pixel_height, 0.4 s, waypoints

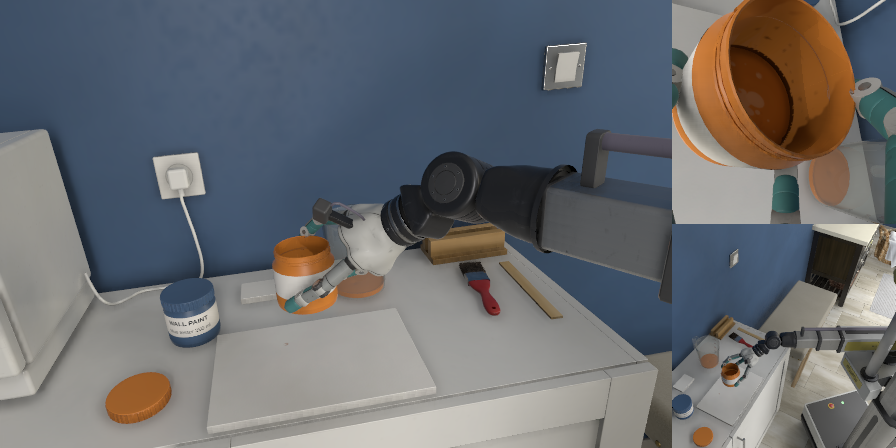R -50 309 597, -71 56 42, 37 -22 90, 78, tips 0 -72 149, 33 22 150, -24 16 153. Camera 461, -3 38 92, 100 8 0

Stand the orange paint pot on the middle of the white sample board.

R319297104500500500485t500517503i492490498m506488497
